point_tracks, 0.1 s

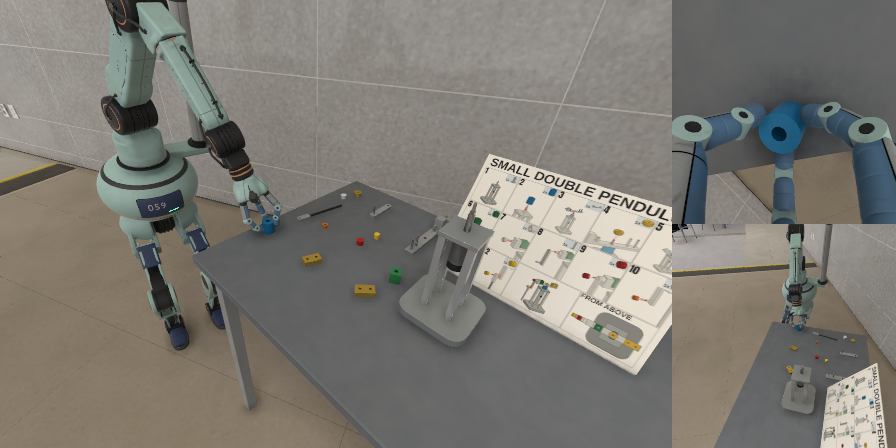R -197 -4 892, 31 82 48, -94 18 28, 33, tips 0 -26 147, 21 12 147, -21 12 147. Base. Camera 529, 4 -83 -56
0: (247.9, 185.0, 0.834)
1: (274.5, 220.0, 0.884)
2: (258.3, 223.4, 0.899)
3: (0.000, -0.026, 0.147)
4: (0.021, 0.012, 0.147)
5: (-0.021, 0.012, 0.147)
base: (0.000, 0.000, 0.000)

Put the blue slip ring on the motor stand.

0: (247.9, 185.1, 0.834)
1: (272.0, 220.6, 0.887)
2: (260.9, 222.9, 0.897)
3: (0.000, -0.018, 0.144)
4: (0.010, 0.006, 0.142)
5: (-0.011, 0.006, 0.142)
